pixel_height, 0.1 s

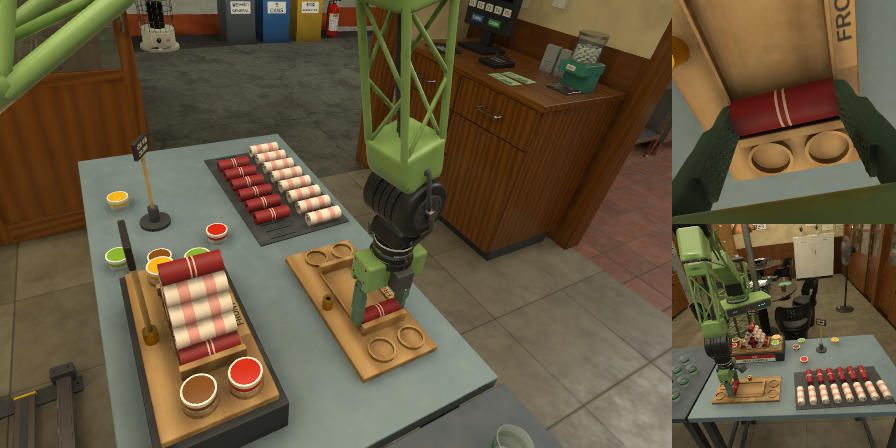R 126 562 505, 0 100 0, 88 0 48, 77. Base. Camera 595, 6 60 80, 100 -9 0

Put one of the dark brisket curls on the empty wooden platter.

R377310032499500499515 B500500500
